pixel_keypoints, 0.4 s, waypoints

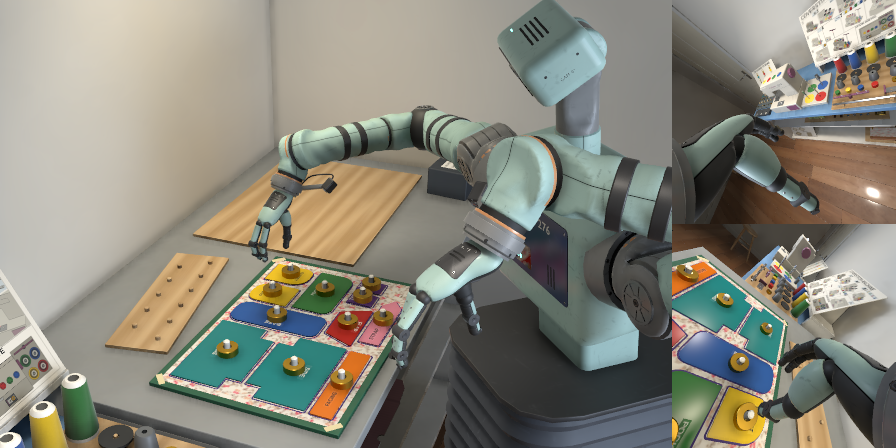R -122 50 1601, 1 90 44, -66 33 -67, 52, tips 13 7 105, 20 72 105, 5 72 105. L 108 123 860, 1 90 44, 87 -22 43, 81, tips 13 10 103, 18 -89 104, 3 -90 105. Base. Camera 885, 0 -90 -44

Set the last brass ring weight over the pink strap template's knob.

done
